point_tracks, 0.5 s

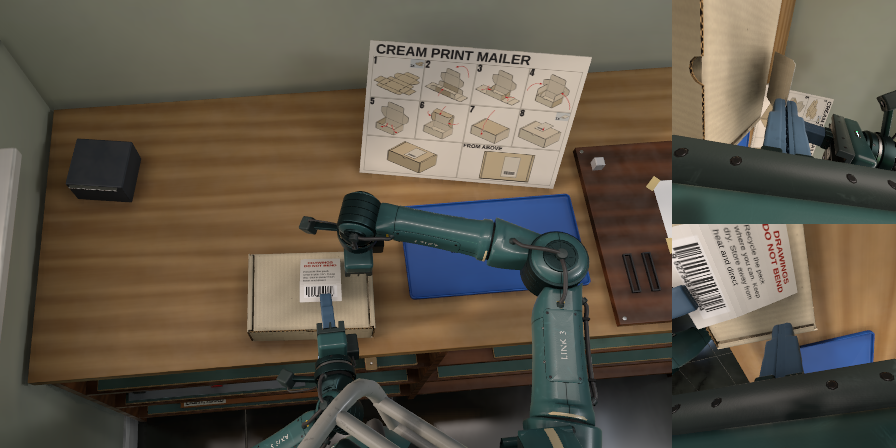R 36 68 1229, 0 39 92, -4 -92 39, 0. L -18 141 1195, -11 -78 62, -1 -62 -78, 0. Base. Camera 1298, 0 -39 -92
0: (356.6, 235.5, 1.118)
1: (354.8, 264.6, 1.225)
2: (354.2, 254.4, 1.233)
10: (332.5, 361.4, 1.121)
11: (325.0, 298.0, 1.187)
12: (325.3, 304.1, 1.203)
base: (0.000, 0.000, 0.000)

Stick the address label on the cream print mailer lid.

0: (319.2, 241.6, 1.141)
1: (320.5, 269.5, 1.248)
2: (320.2, 259.4, 1.255)
10: (333.1, 374.9, 1.160)
11: (326.2, 310.4, 1.217)
12: (326.4, 316.5, 1.238)
